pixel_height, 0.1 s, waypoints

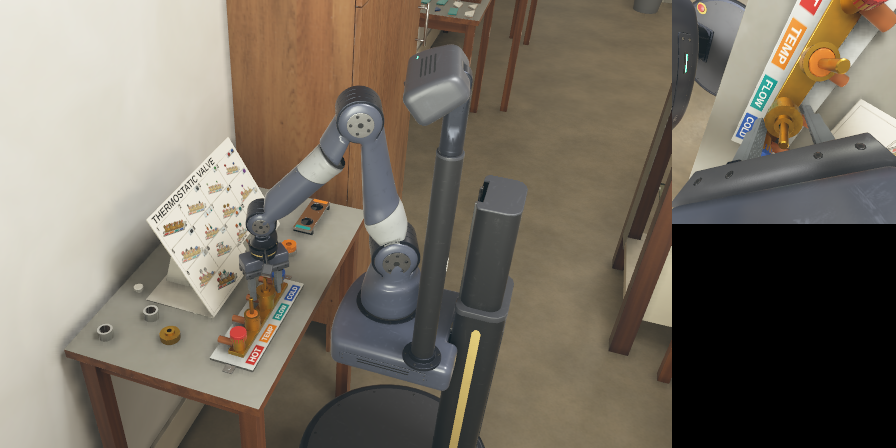R -144 1154 1288, 0 100 0, -89 0 -46, 54. Base. Camera 1218, 2 59 81, 100 -3 0

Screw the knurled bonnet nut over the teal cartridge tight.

R265290065500523500483 B500500500
